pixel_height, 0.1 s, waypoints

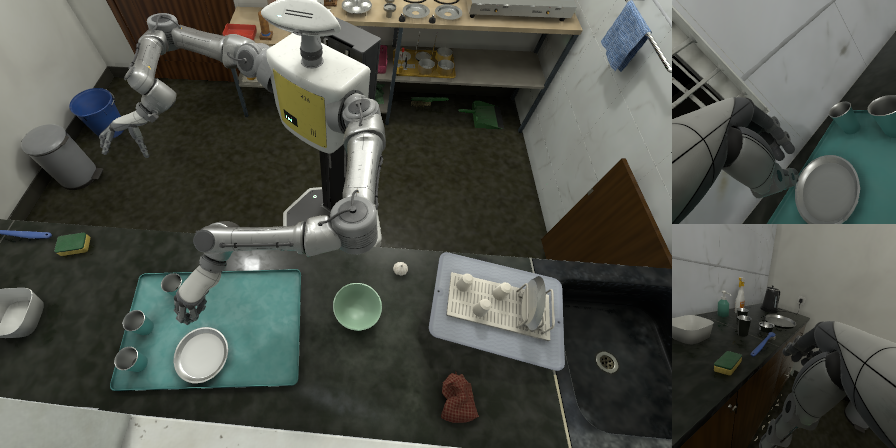R -715 914 835, -24 87 -44, -95 -29 -6, 104, tips 9 -10 133, 25 112 135, 6 113 135, -11 113 131. L -386 943 298, -15 94 -30, 51 34 79, 19, tips 16 -33 134, 26 -68 135, 7 -68 135, -11 -43 71. Base. Camera 1137, -1 86 52, 100 1 0

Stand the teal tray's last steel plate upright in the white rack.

R125151224t500500500i500500500m500500500r500500500 L208320136498495499499t500500500i500501500m501500500r500500500 B500500499
